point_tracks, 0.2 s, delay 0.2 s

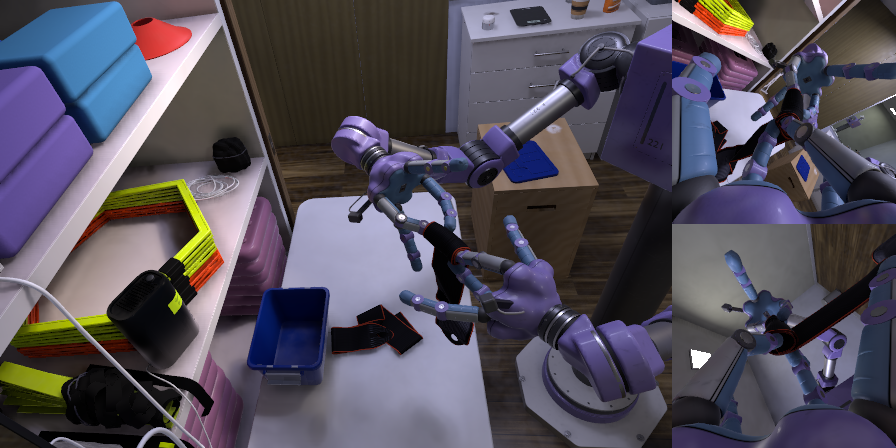R 190 6 812, 56 67 -48, 82 -37 43, 11, tips 0 -15 179, 141 0 162, 0 15 179, -143 0 160. L 212 61 768, -51 -42 75, -28 -74 -61, 0, tips 0 5 182, 115 0 177, 4 -14 183, -123 0 175. Camera 1140, -15 -71 -69
0: (398.3, 184.4, 0.870)
1: (433.4, 229.5, 0.805)
2: (445.8, 223.1, 0.818)
3: (0.000, -0.015, 0.179)
4: (0.141, 0.000, 0.162)
5: (0.000, 0.015, 0.179)
6: (-0.143, 0.000, 0.160)
10: (515.5, 296.6, 0.678)
11: (457.8, 254.4, 0.762)
12: (459.1, 262.4, 0.774)
13: (0.000, 0.005, 0.182)
14: (0.115, 0.000, 0.177)
15: (0.004, -0.014, 0.183)
16: (-0.123, 0.000, 0.175)

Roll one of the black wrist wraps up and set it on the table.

0: (396.9, 184.6, 0.870)
1: (434.1, 228.5, 0.808)
2: (442.1, 224.4, 0.816)
3: (0.000, -0.008, 0.179)
4: (0.146, 0.000, 0.158)
5: (0.000, 0.007, 0.178)
6: (-0.146, 0.000, 0.158)
10: (515.5, 296.6, 0.678)
11: (457.9, 254.4, 0.762)
12: (459.2, 262.5, 0.774)
13: (0.000, -0.006, 0.176)
14: (0.116, 0.000, 0.176)
15: (0.000, 0.006, 0.171)
16: (-0.128, 0.000, 0.171)
